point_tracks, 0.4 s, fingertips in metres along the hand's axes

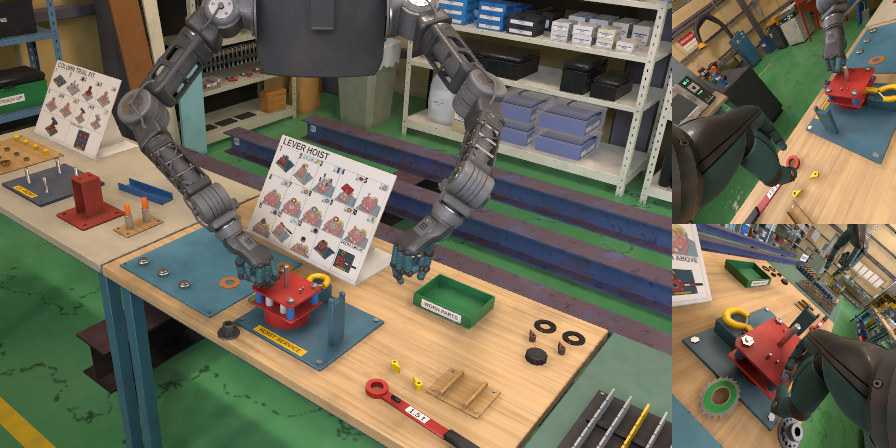R -182 143 1575, -3 89 46, 90 22 -38, 12, tips 18 28 106, 17 66 107, 6 43 73, -10 40 65. L 153 106 1384, -2 88 47, 93 -16 34, 17, tips 15 -25 125, 15 -70 125, 6 -43 74, -10 -40 66. Base. Camera 947, 2 -89 -46
0: (255.1, 239.5, 1.520)
1: (250.7, 283.0, 1.581)
2: (262.5, 286.6, 1.569)
3 thumb: (0.018, 0.028, 0.106)
4 index: (0.017, 0.066, 0.107)
5 middle: (0.006, 0.043, 0.073)
6 ring: (-0.010, 0.040, 0.065)
10: (414.2, 223.3, 1.328)
11: (417.9, 273.6, 1.390)
12: (401.9, 276.9, 1.378)
13 thumb: (0.015, -0.025, 0.125)
14 index: (0.015, -0.070, 0.125)
15 middle: (0.006, -0.043, 0.074)
16 ring: (-0.010, -0.040, 0.066)
base: (0.000, 0.000, 0.000)

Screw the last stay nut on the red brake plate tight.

0: (255.5, 239.1, 1.518)
1: (252.0, 284.1, 1.575)
2: (263.6, 284.7, 1.573)
3 thumb: (0.018, 0.033, 0.106)
4 index: (0.017, 0.066, 0.108)
5 middle: (0.006, 0.043, 0.074)
6 ring: (-0.010, 0.040, 0.066)
10: (414.3, 223.2, 1.328)
11: (418.0, 273.5, 1.390)
12: (402.0, 276.9, 1.378)
14 index: (0.015, -0.069, 0.125)
15 middle: (0.006, -0.044, 0.074)
